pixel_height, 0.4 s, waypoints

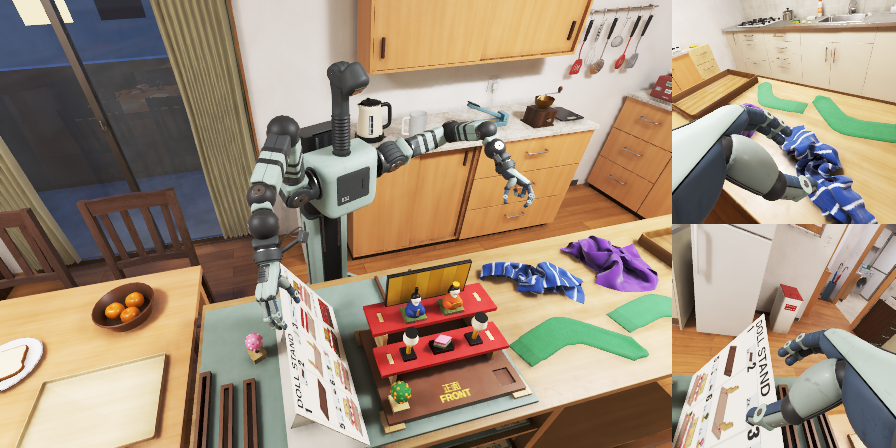R -124 614 473, 43 88 -21, -34 -6 -94, 64, tips 13 1 105, 20 77 106, 5 77 106, -8 34 55. L 590 679 957, -22 77 -60, -94 0 34, 50, tips 13 -8 105, 20 -71 106, 6 -71 106, -8 -34 55. Base. Camera 942, -2 62 79, 100 3 0

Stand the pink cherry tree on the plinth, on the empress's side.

R253310291504503505499t500500500i500500500m500500500r500500500 L515201263500500500501t500500500i500500500m500500500r500500500 B500500500
